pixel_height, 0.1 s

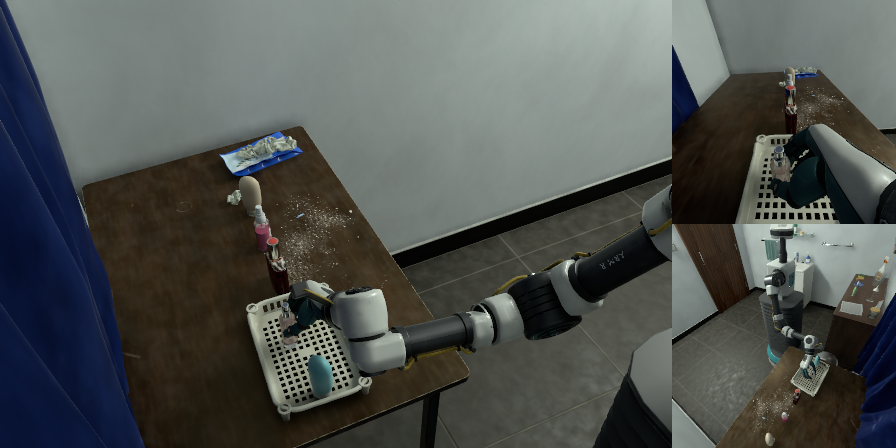R -134 919 724, -61 79 -3, -5 0 100, 23, tips 15 27 124, 21 65 126, 4 65 125, -12 59 122, -28 61 109. Camera 989, -4 68 73, 100 5 0

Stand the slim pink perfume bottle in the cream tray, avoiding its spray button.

R288323066500500500485t501513497i499491498m500495498r500500500l500500500
